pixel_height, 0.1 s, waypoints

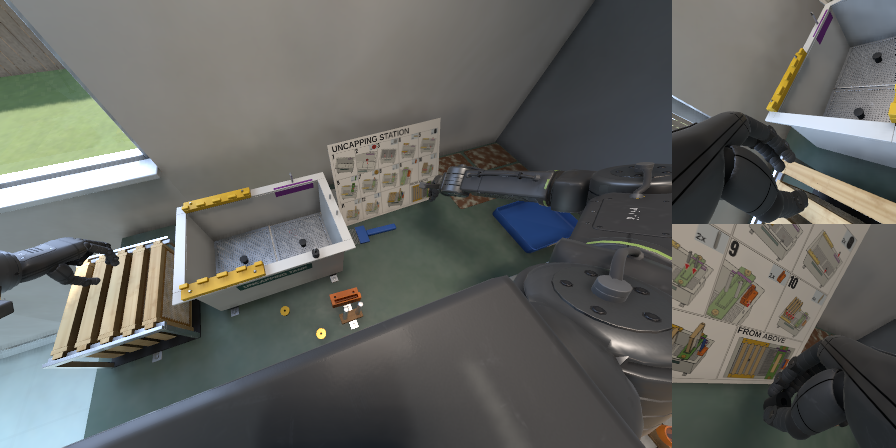R 336 606 504, 1 100 1, 30 -1 95, 9, tips 13 27 104, 20 47 105, 6 51 105, -9 36 47, -18 35 43. L -461 421 161, 0 100 0, -26 0 -96, 27, tips 12 -20 105, 20 -59 105, 5 -59 105, -8 -34 56, -17 -33 50. Base. Head -19 57. Camera 717, 0 84 54, 100 0 0

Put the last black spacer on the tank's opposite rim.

R421190150500491500491t501515495i499494498m499494498r500499501l501499501 L101270296500501500501t500500500i500499500m500500500r500500499l500500500 B500500500 E504500
